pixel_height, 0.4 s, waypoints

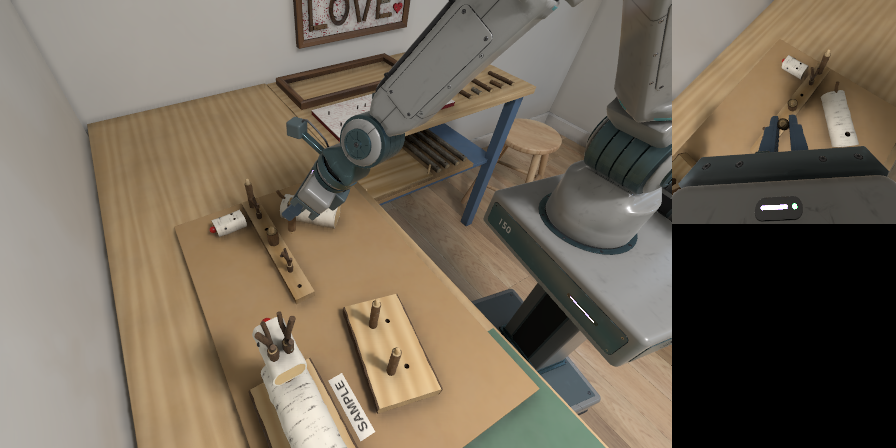R -76 447 462, -57 80 19, 32 0 95, 13. Camera 619, 0 72 69, 100 -1 0

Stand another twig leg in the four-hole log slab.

R341216183501499501487
